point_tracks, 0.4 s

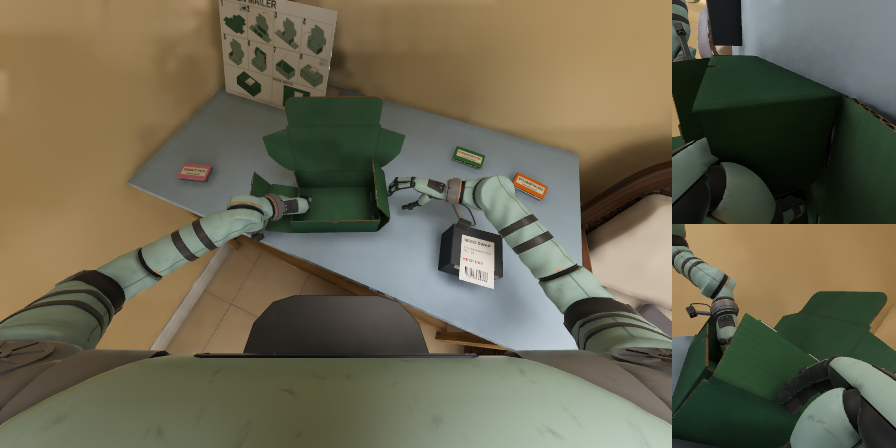R 168 -66 600, -58 31 75, -71 -64 -29, 46, tips 13 10 105, 18 68 105, 4 69 105. L -101 -68 660, -1 -33 94, -100 1 0, 0, tips 14 -34 103, 18 -43 105, 3 -41 105. Base. Head 0 57. Camera 1340, 0 -42 -91
0: (439.4, 177.8, 0.510)
1: (405.3, 206.6, 0.610)
2: (389.7, 190.1, 0.590)
3: (0.013, 0.010, 0.105)
4: (0.018, 0.068, 0.105)
5: (0.004, 0.069, 0.105)
10: (293.8, 211.2, 0.547)
11: (297.2, 199.9, 0.660)
12: (304.0, 199.8, 0.660)
13: (0.014, -0.034, 0.103)
14: (0.018, -0.043, 0.105)
15: (0.003, -0.041, 0.105)
base: (0.000, 0.000, 0.000)
head: (0.001, 1.000)

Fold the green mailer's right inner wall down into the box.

0: (426.9, 173.7, 0.514)
1: (394.8, 200.8, 0.617)
2: (378.0, 189.2, 0.586)
4: (0.018, 0.070, 0.105)
10: (293.8, 211.9, 0.552)
11: (297.1, 199.9, 0.665)
12: (303.9, 199.8, 0.665)
13: (0.014, -0.066, 0.084)
14: (0.015, -0.015, 0.086)
15: (0.004, -0.028, 0.096)
